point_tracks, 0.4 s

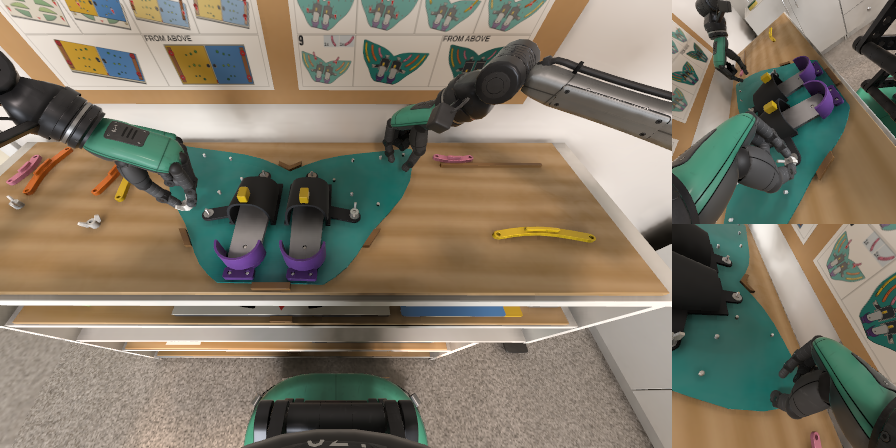R 128 -128 500, 1 57 82, -69 -59 42, 10, tips 15 29 125, 15 65 126, 6 44 74, -10 41 66, -21 39 60. L -254 -39 408, 0 58 82, -99 11 -8, 2, tips 15 -34 124, 16 -57 125, 7 -45 63, -10 -42 57, -22 -41 51. Base. Head 0 43. Camera 386, 0 -57 -82
0: (413.1, 102.4, 0.401)
1: (404.0, 163.5, 0.493)
2: (392.3, 156.4, 0.506)
3: (0.015, 0.029, 0.125)
4: (0.015, 0.065, 0.126)
5: (0.006, 0.044, 0.074)
6: (-0.010, 0.041, 0.066)
7: (-0.021, 0.039, 0.060)
10: (134.1, 137.4, 0.310)
11: (175.3, 200.3, 0.407)
12: (189.1, 199.0, 0.409)
13: (0.015, -0.034, 0.124)
14: (0.016, -0.057, 0.125)
15: (0.007, -0.045, 0.063)
16: (-0.010, -0.042, 0.057)
17: (-0.022, -0.041, 0.051)
base: (0.000, 0.000, 0.000)
head: (0.000, 0.748)

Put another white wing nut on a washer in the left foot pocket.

0: (413.0, 102.5, 0.401)
1: (403.8, 163.6, 0.493)
2: (392.2, 156.5, 0.506)
3: (0.016, 0.029, 0.125)
4: (0.015, 0.064, 0.126)
7: (-0.021, 0.039, 0.059)
10: (155.1, 140.9, 0.324)
11: (190.9, 200.5, 0.422)
12: (202.9, 199.3, 0.424)
13: (0.016, -0.046, 0.120)
14: (0.018, -0.046, 0.121)
15: (0.007, -0.044, 0.064)
16: (-0.010, -0.042, 0.056)
17: (-0.021, -0.041, 0.051)
head: (0.000, 0.746)
